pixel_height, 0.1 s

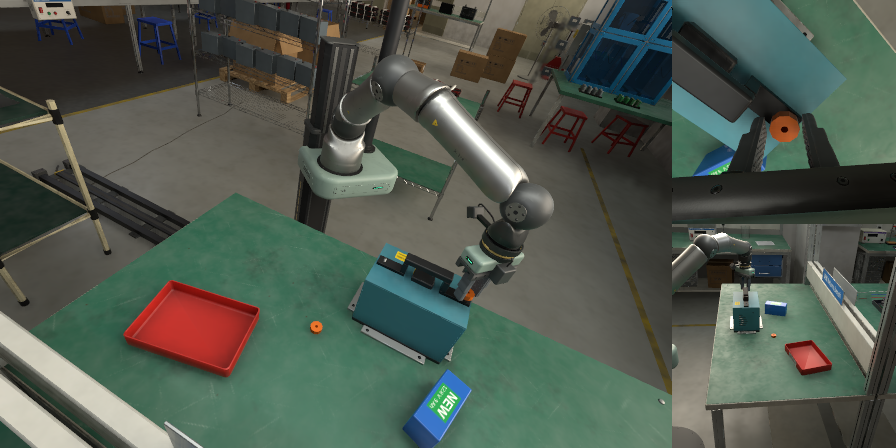R 365 484 431, 1 100 0, 94 -1 35, 34. Base. Camera 662, 11 63 77, 98 -17 0

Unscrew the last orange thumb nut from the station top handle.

R467290178500496500504 B500500500
